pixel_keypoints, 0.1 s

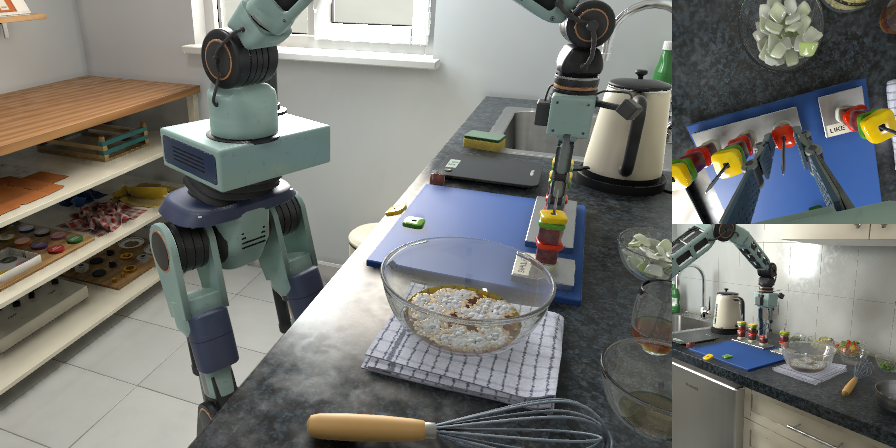R 361 -35 955, 0 91 41, -38 38 -84, 33. Base. Camera 442, 0 -91 -41

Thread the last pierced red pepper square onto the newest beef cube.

R729364501718459508716481494
